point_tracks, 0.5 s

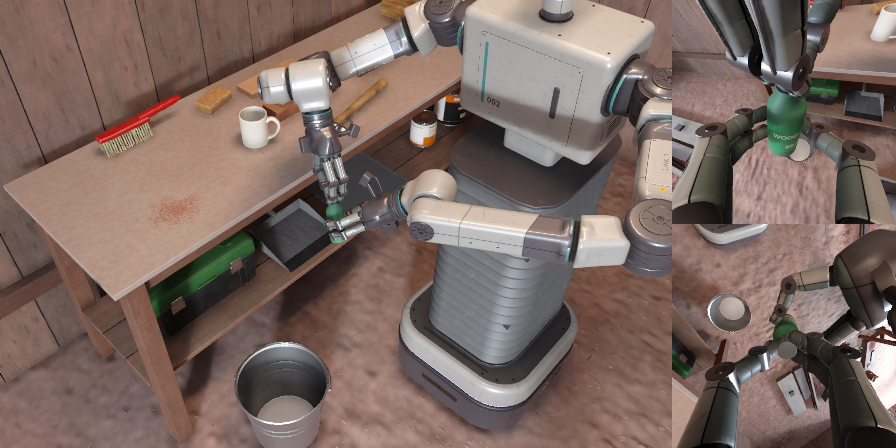R -9 -63 1301, 16 89 42, 46 31 -83, 10, tips 0 -13 145, 12 13 147, -12 14 146. L 4 -3 1323, -76 22 61, 47 -46 75, 29, tips 0 24 145, 12 -22 146, -12 -23 146. Camera 1890, -1 -72 -69
0: (320.5, 137.0, 1.250)
1: (327.2, 190.5, 1.313)
2: (333.7, 194.5, 1.288)
3: (0.000, -0.013, 0.145)
4: (0.012, 0.013, 0.147)
5: (-0.012, 0.014, 0.146)
10: (383.3, 208.2, 1.249)
11: (342.4, 216.4, 1.341)
12: (331.3, 227.2, 1.304)
13: (0.000, 0.024, 0.145)
14: (0.012, -0.022, 0.146)
15: (-0.012, -0.023, 0.146)

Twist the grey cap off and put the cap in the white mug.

0: (318.7, 137.0, 1.250)
1: (323.8, 193.2, 1.302)
2: (333.4, 192.0, 1.299)
3: (0.000, 0.014, 0.130)
4: (0.012, -0.008, 0.137)
5: (-0.012, -0.010, 0.134)
10: (383.4, 208.1, 1.249)
11: (341.0, 217.7, 1.335)
12: (333.1, 225.3, 1.310)
13: (0.000, -0.006, 0.131)
14: (0.012, 0.001, 0.137)
15: (-0.012, 0.000, 0.137)
